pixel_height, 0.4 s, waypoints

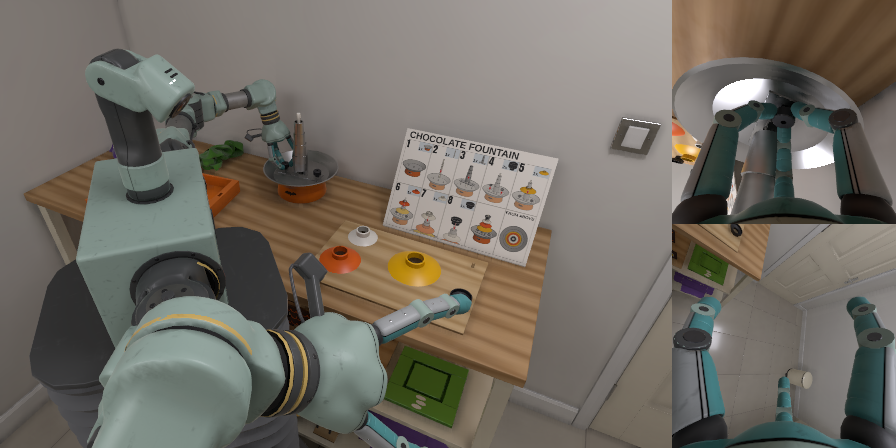R 73 373 270, 69 57 44, 70 -36 -62, 142, tips 0 -82 147, 71 41 147, -71 41 147. L -170 726 1331, 23 97 -11, -47 21 86, 20, tips 0 18 146, 14 -9 145, -16 -9 146. Camera 820, 0 59 81, 100 0 0

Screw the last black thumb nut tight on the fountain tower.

R407366447500500500500 L284162095490459504505t500503500i503498500m497499500
